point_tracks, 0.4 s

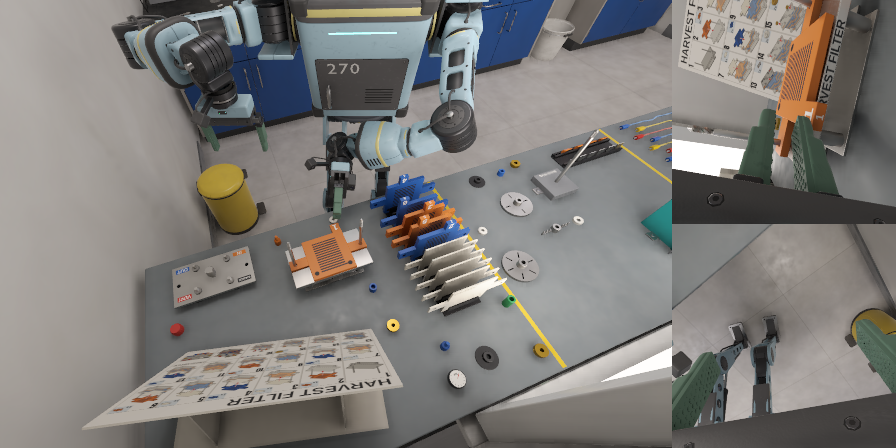R -232 -191 739, 4 57 82, -100 -2 6, 110. L 3 -31 799, -6 91 -42, -4 42 91, 15. Base. Camera 726, -4 -57 -82
0: (222.2, 99.2, 0.640)
1: (265.6, 144.2, 0.735)
2: (212.9, 144.1, 0.742)
10: (338.6, 172.8, 0.849)
11: (335.8, 214.3, 0.815)
12: (336.4, 208.2, 0.783)
base: (0.000, 0.000, 0.000)

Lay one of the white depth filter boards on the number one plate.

0: (222.3, 99.2, 0.640)
1: (265.6, 144.3, 0.735)
2: (213.0, 144.1, 0.743)
10: (354.4, 153.5, 0.768)
11: (348.4, 201.3, 0.765)
12: (351.2, 197.9, 0.730)
